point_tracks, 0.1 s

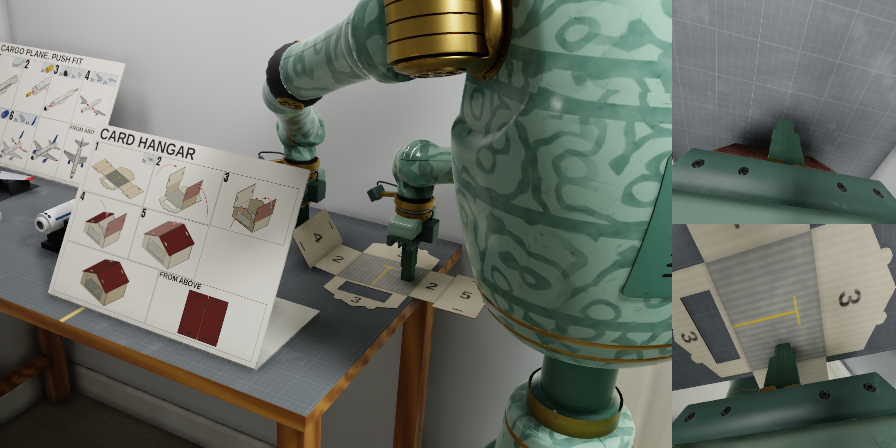R 130 90 1326, -4 91 41, 48 -34 81, 0. L -68 19 1413, -2 92 40, 48 -34 81, 0. Base. Camera 1460, 3 -91 -41
0: (412.4, 211.7, 1.277)
1: (404.6, 274.8, 1.318)
2: (409.1, 270.4, 1.334)
10: (300.0, 173.9, 1.365)
11: (302.6, 230.8, 1.421)
12: (297.3, 234.5, 1.405)
base: (0.000, 0.000, 0.000)

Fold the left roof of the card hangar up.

0: (412.5, 214.0, 1.279)
1: (404.7, 276.9, 1.320)
2: (409.1, 272.5, 1.336)
10: (302.6, 178.2, 1.367)
11: (311.3, 235.9, 1.417)
12: (306.0, 239.6, 1.401)
